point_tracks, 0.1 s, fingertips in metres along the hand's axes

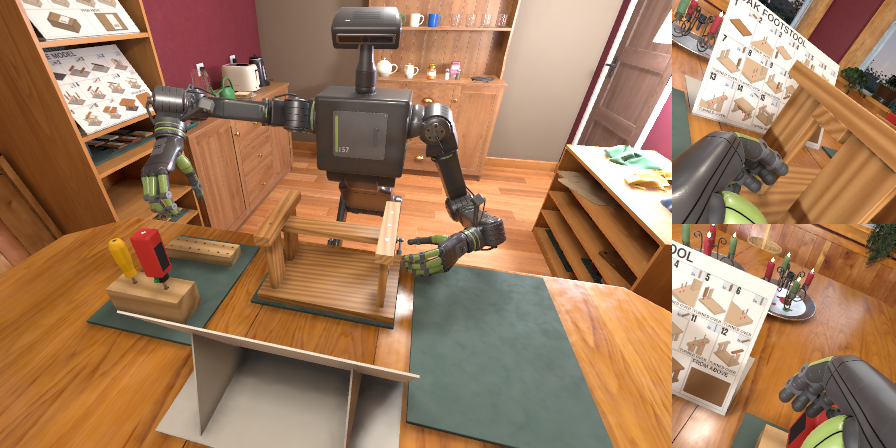R -322 -48 698, 27 87 41, -27 48 -83, 68, tips 15 5 124, 21 88 125, 4 88 125, -12 89 122, -27 91 109. L 191 68 831, -92 8 39, 32 -43 84, 75, tips 15 -2 124, 21 -92 125, 4 -91 125, -13 -92 122, -28 -94 108. Base. Camera 1397, 0 -83 -56
0: (157.5, 147.2, 0.648)
1: (198.2, 192.6, 0.734)
2: (171.2, 210.1, 0.661)
3 thumb: (0.015, 0.005, 0.124)
4 index: (0.021, 0.088, 0.125)
5 middle: (0.004, 0.088, 0.125)
6 ring: (-0.012, 0.089, 0.122)
7 little: (-0.027, 0.091, 0.109)
10: (459.3, 246.9, 0.784)
11: (411.5, 240.6, 0.871)
12: (407.0, 259.1, 0.791)
13 thumb: (0.015, -0.002, 0.124)
14 index: (0.021, -0.092, 0.125)
15 middle: (0.004, -0.091, 0.125)
16 ring: (-0.013, -0.092, 0.122)
17 little: (-0.028, -0.094, 0.108)
base: (0.000, 0.000, 0.000)

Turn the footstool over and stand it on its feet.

0: (168.0, 152.4, 0.681)
1: (212.1, 193.1, 0.760)
2: (188.4, 210.2, 0.686)
5 middle: (0.004, 0.089, 0.125)
6 ring: (-0.012, 0.090, 0.122)
7 little: (-0.027, 0.091, 0.108)
10: (459.2, 246.9, 0.784)
11: (411.5, 240.5, 0.871)
12: (407.0, 259.1, 0.791)
15 middle: (0.004, -0.091, 0.126)
16 ring: (-0.012, -0.091, 0.122)
